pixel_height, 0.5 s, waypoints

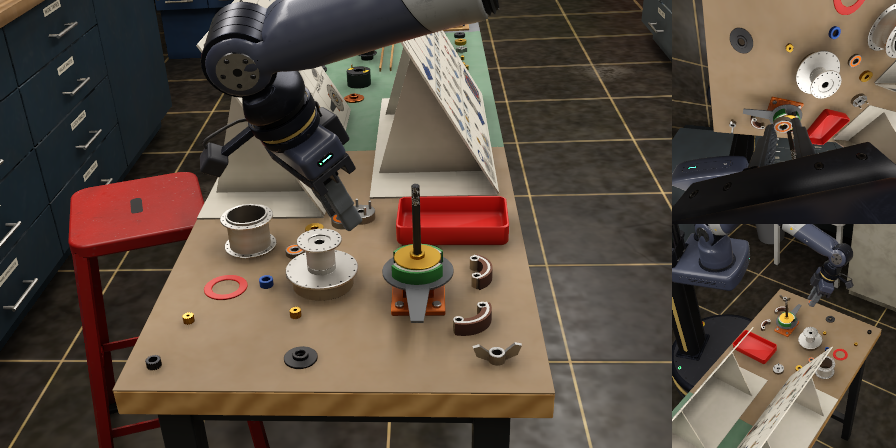R -24 427 804, 35 91 22, -50 -1 87, 25. Camera 573, -3 48 88, 100 7 0

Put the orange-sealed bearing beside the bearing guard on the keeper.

R412160182499574500475
